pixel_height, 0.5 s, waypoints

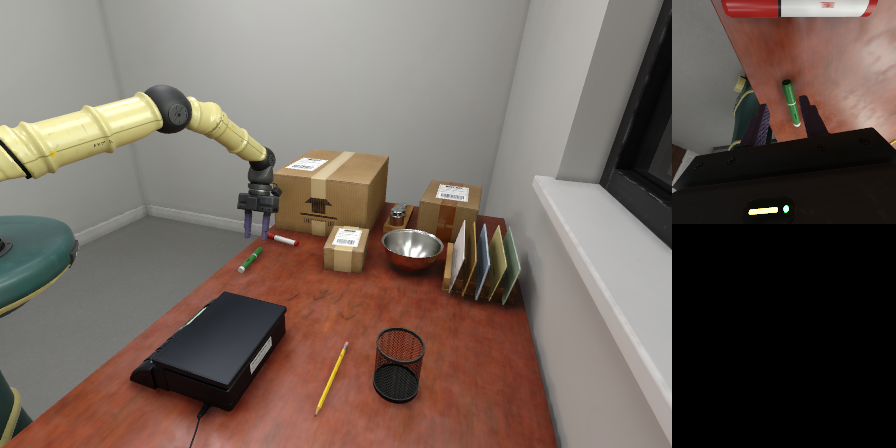R -229 469 921, -9 94 -33, 97 0 -26, 42. Camera 527, 1 42 91, 100 -2 0

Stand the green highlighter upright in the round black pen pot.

R258243029500499500500
